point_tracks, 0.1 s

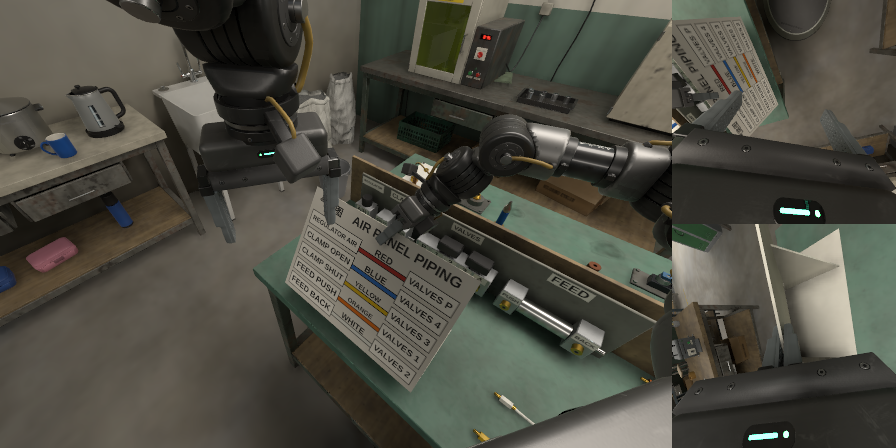R 104 31 627, -62 59 52, 59 -10 80, 3. L -67 -3 346, 0 71 70, -97 18 -18, 110. Base. Head -15 45. Camera 751, 0 -71 -70
0: (425.0, 202.9, 0.565)
1: (380.0, 238.0, 0.618)
2: (384.7, 236.6, 0.636)
10: (262.1, 126.0, 0.261)
11: (224.0, 230.3, 0.334)
12: (332.0, 211.0, 0.358)
base: (0.000, 0.000, 0.000)
head: (-0.260, 0.779)

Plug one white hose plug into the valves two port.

0: (447.3, 207.9, 0.542)
1: (398.6, 244.1, 0.594)
2: (402.3, 242.6, 0.611)
10: (263.2, 126.0, 0.261)
11: (224.8, 230.4, 0.333)
12: (332.8, 211.2, 0.357)
